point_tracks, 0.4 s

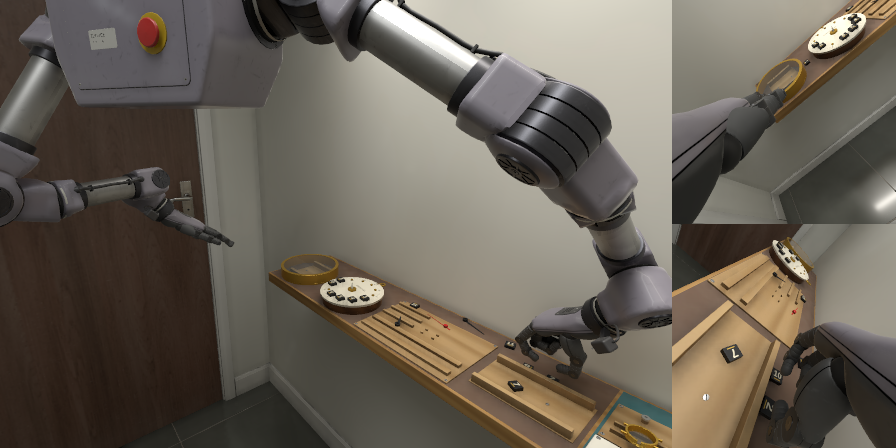R 389 260 680, 8 92 39, -55 -29 78, 16, tips 15 25 108, 23 68 110, 5 43 74, -11 40 66, -27 37 59. L -378 90 985, 0 96 28, -83 16 -53, 29, tips 56 -104 75, 30 -143 96, 5 -153 102, -20 -145 97, -44 -123 85. Base. Camera 466, 0 -96 -28
0: (556.8, 310.7, 0.633)
1: (556.5, 370.2, 0.666)
2: (537.0, 358.8, 0.694)
3: (0.015, 0.025, 0.108)
4: (0.023, 0.068, 0.110)
5: (0.005, 0.043, 0.074)
6: (-0.011, 0.040, 0.066)
7: (-0.027, 0.037, 0.059)
10: (187.9, 213.2, 0.952)
11: (183.3, 258.8, 0.972)
12: (202.5, 254.9, 0.999)
13: (0.056, -0.104, 0.075)
14: (0.030, -0.143, 0.096)
15: (0.005, -0.153, 0.102)
16: (-0.020, -0.145, 0.097)
17: (-0.044, -0.123, 0.085)
base: (0.000, 0.000, 0.000)

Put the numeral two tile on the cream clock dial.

0: (560.8, 317.6, 0.639)
1: (561.0, 376.5, 0.671)
2: (541.7, 364.9, 0.700)
5: (0.005, 0.043, 0.073)
7: (-0.027, 0.038, 0.059)
10: (187.9, 213.2, 0.952)
11: (183.4, 258.7, 0.972)
12: (202.4, 254.9, 0.999)
13: (0.055, -0.104, 0.075)
14: (0.030, -0.143, 0.097)
15: (0.005, -0.153, 0.103)
